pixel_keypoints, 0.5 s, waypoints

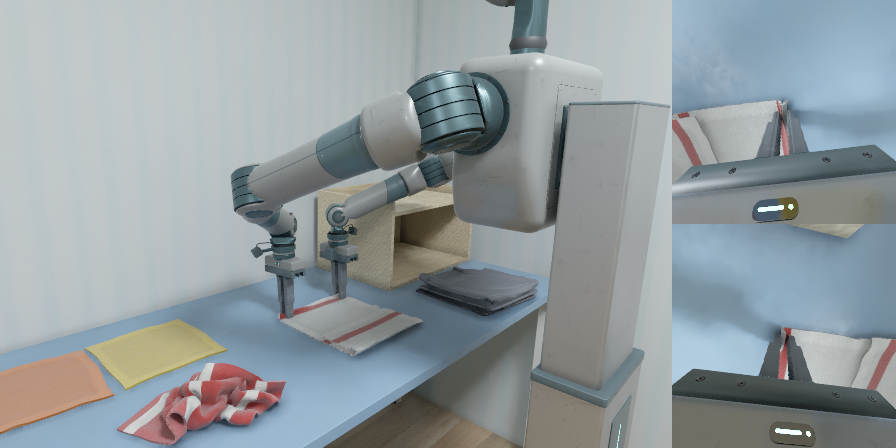R 13 227 1512, 4 98 17, 71 9 -70, 13. L -142 258 1361, 4 99 16, -70 -9 71, 12. Base. Camera 563, 1 -98 -22

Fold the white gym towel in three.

R503550497502604495508606499 L450574496450632494454635499 B500500500
